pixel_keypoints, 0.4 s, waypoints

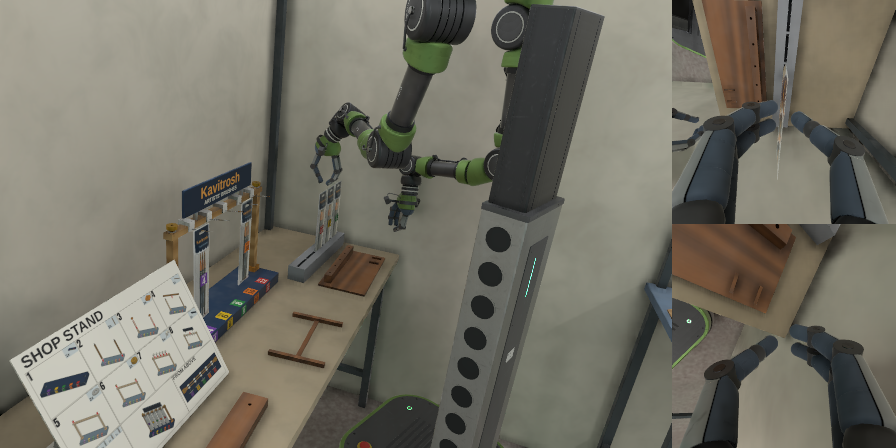R 216 4 1861, -27 69 67, -18 -72 67, 13, tips 0 -16 146, 12 15 147, -12 15 147. L -37 -154 1757, -9 93 35, -93 -21 31, 15, tips 0 17 146, 12 -15 147, -12 -16 147. Base. Camera 794, 10 -93 -36

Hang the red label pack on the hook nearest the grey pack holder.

R570465500559507498556493502t500500500i500500500m500500500 L490400508482448509493452508t500500500i500499500m500499500 B500500500
